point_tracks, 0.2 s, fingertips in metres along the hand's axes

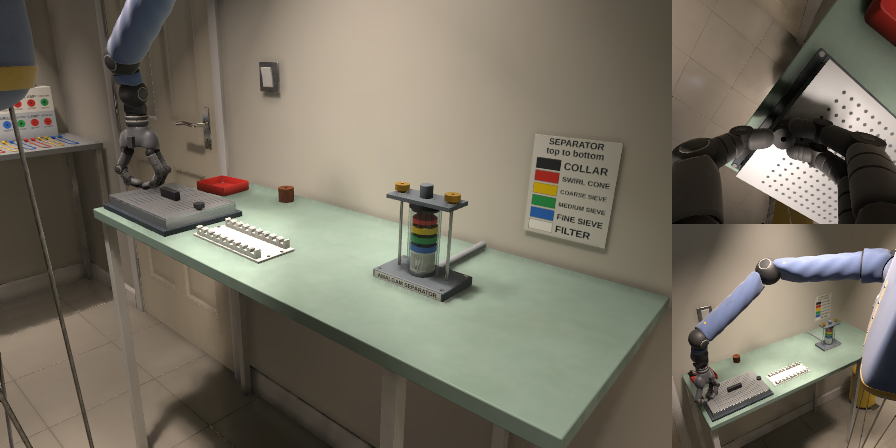R -552 -106 1484, 0 95 32, 99 6 -16, 14, tips 0 -22 158, 15 15 160, -15 14 160. Base. Camera 1267, 0 -95 -32
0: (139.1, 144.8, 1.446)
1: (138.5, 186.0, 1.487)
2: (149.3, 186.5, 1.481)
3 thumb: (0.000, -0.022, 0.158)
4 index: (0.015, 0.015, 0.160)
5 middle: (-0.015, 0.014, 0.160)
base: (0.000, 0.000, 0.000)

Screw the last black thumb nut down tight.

0: (139.0, 144.8, 1.446)
1: (141.8, 185.6, 1.490)
2: (145.9, 186.7, 1.478)
3 thumb: (0.000, -0.010, 0.152)
4 index: (0.015, 0.004, 0.155)
5 middle: (-0.015, 0.003, 0.155)
